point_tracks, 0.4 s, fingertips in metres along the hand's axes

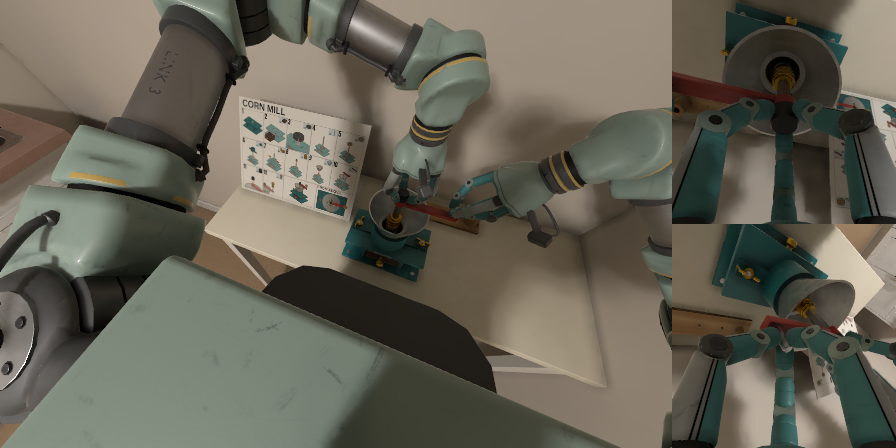R 255 -29 469, -49 28 83, -79 -55 -28, 5, tips 0 -12 145, 9 6 146, -8 6 146. L 149 -65 490, 0 53 85, -92 33 -20, 22, tips 0 18 147, 15 -10 146, -19 -11 147. Base. Camera 638, 0 -53 -85
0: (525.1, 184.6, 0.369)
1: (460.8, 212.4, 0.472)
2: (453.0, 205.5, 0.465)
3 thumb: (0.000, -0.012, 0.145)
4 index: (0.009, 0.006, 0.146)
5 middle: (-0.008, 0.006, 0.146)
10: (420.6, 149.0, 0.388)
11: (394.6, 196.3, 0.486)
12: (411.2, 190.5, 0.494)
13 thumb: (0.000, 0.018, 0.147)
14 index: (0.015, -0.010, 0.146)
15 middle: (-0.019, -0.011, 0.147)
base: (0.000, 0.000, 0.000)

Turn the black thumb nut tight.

0: (525.5, 184.6, 0.369)
1: (461.1, 212.5, 0.472)
2: (452.9, 205.2, 0.464)
3 thumb: (0.001, -0.006, 0.142)
4 index: (-0.014, -0.001, 0.131)
5 middle: (0.014, -0.005, 0.130)
10: (420.9, 148.3, 0.387)
11: (398.6, 202.0, 0.476)
12: (407.2, 184.2, 0.502)
13 thumb: (0.000, 0.028, 0.146)
14 index: (0.023, -0.014, 0.146)
15 middle: (-0.026, -0.015, 0.146)
